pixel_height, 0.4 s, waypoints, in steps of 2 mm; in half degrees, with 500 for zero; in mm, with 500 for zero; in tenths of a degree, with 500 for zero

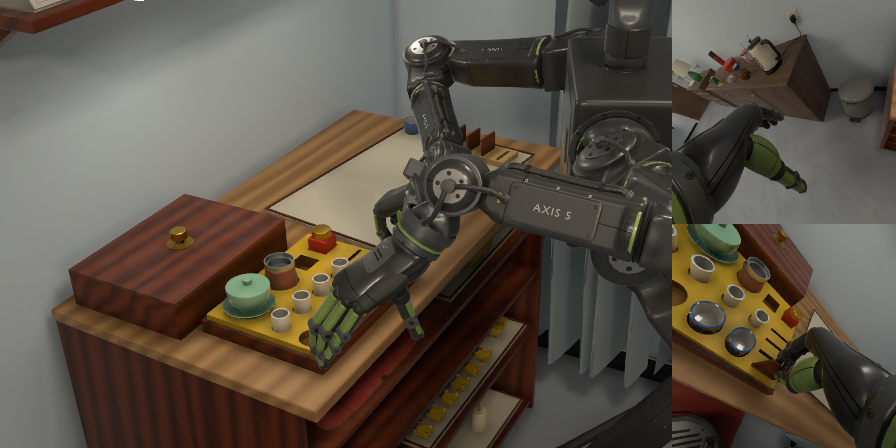R 64 866 1469, 5 99 11, -85 -2 53, 1, tips 15 39 124, 24 54 125, 6 55 125, -10 43 56, -22 42 51. L 1 653 892, 0 100 0, 98 0 21, 96, tips 15 12 123, 21 -106 124, 4 -106 125, -13 -107 122, -28 -104 102. Base. Camera 1750, -3 49 87, 100 6 0

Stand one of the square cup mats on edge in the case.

R397246441503500497499t502519493i498490496m499490495r500500500l500500500 L368338548 B500500500
